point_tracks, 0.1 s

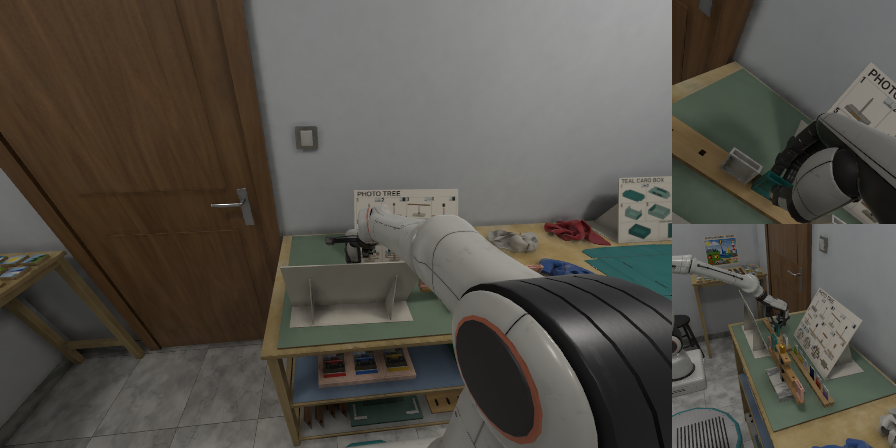R 63 149 787, 0 85 53, -9 -53 85, 7, tips 21 52 176, 34 80 178, 9 81 178, -14 57 91, -30 56 82. Base. Camera 635, 0 -85 -53
0: (354.5, 237.6, 0.724)
1: (353.6, 268.2, 0.776)
2: (352.4, 262.8, 0.799)
3: (0.021, 0.052, 0.176)
4: (0.034, 0.080, 0.178)
5: (0.009, 0.081, 0.178)
6: (-0.014, 0.057, 0.091)
7: (-0.030, 0.056, 0.082)
base: (0.000, 0.000, 0.000)

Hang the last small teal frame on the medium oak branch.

0: (354.5, 237.6, 0.724)
1: (353.5, 267.4, 0.779)
2: (352.5, 263.5, 0.796)
3: (0.023, 0.068, 0.171)
4: (0.032, 0.071, 0.175)
5: (0.009, 0.073, 0.174)
6: (-0.014, 0.057, 0.087)
7: (-0.029, 0.057, 0.078)
